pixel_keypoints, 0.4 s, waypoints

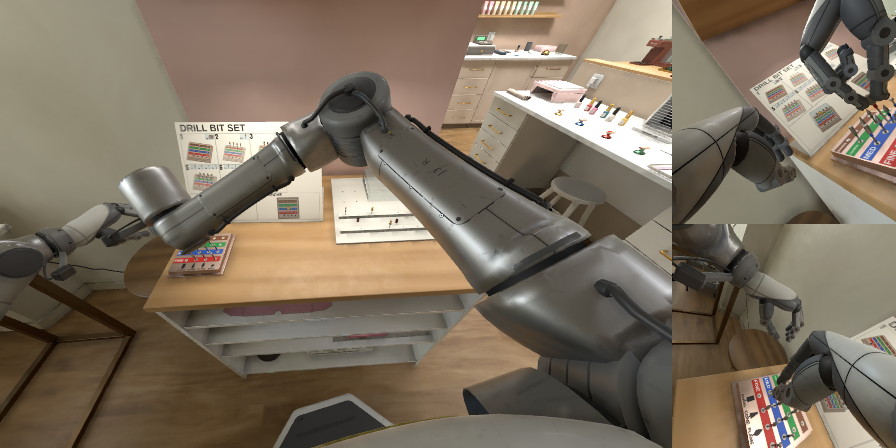R -393 44 551, -5 67 74, -75 -51 41, 0, tips 17 40 134, 18 59 136, 7 47 75, -11 44 66. L -517 11 611, 21 20 96, -30 94 -13, 15, tips 16 -35 134, 24 -66 136, 6 -66 135, -11 -67 131. Base. Head -14 45. Camera 518, 0 -71 -71

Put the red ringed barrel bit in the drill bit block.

R315483525343536522340530521t501505498i501495498m500500500r500500500 L256489500309510501313497499t500501501i500500500m500500501r500499500 B500500500 E501500
